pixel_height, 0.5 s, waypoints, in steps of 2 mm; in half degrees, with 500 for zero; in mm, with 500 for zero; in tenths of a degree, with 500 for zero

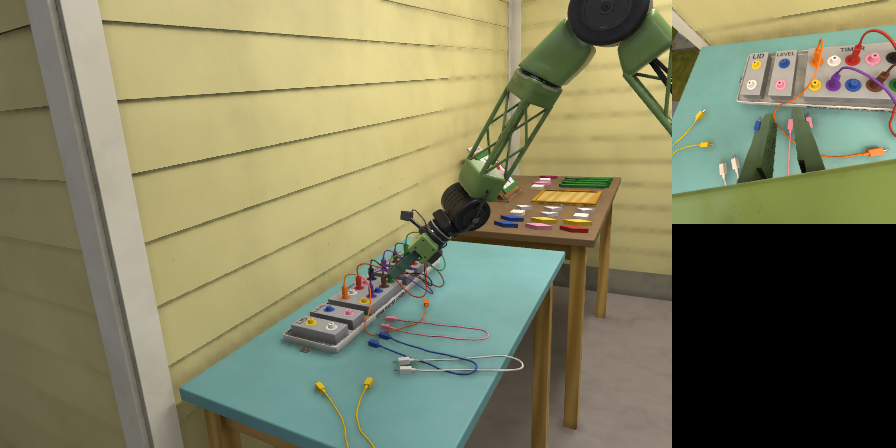R 99 440 1126, -72 68 14, 25 6 97, 22. Base. Camera 1400, -2 26 97, 100 8 0

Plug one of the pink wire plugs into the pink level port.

R401299439509503506500 B500500500
